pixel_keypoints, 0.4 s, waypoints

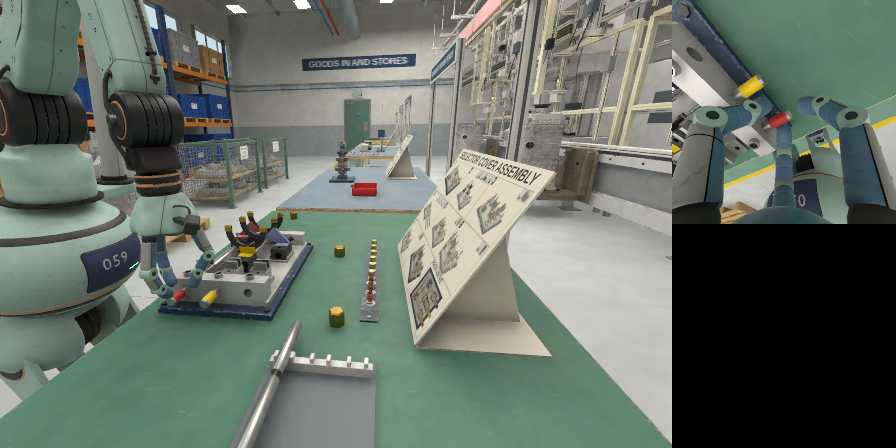R -260 96 513, 2 96 29, -94 11 -31, 31, tips 0 -24 146, 21 12 147, -20 12 147. Base. Camera 1120, -2 -96 -29

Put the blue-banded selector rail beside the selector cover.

R360514242395643250351647272t500500500i500500500m500500500 B500500500
